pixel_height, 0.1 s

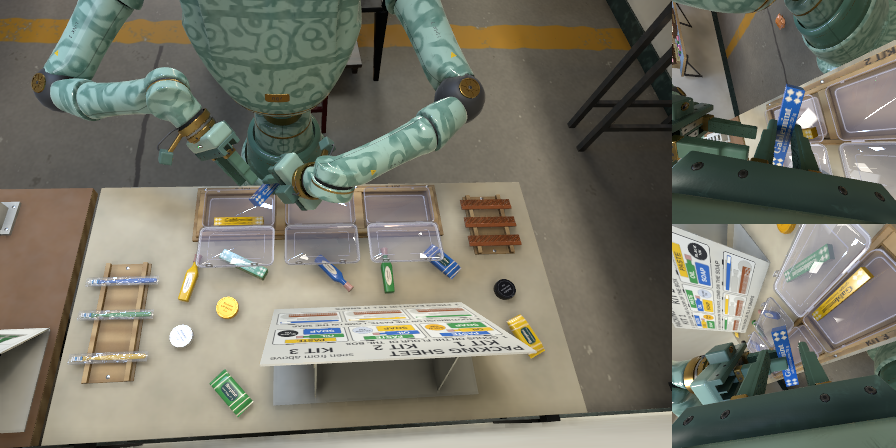R -145 720 461, 60 70 -38, -60 71 37, 40. L -89 746 464, -59 72 37, 59 69 -41, 20. Base. Camera 883, 5 89 45, 100 -6 0

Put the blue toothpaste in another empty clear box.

R228168183502505503500 L296183140491517488490 B500500500
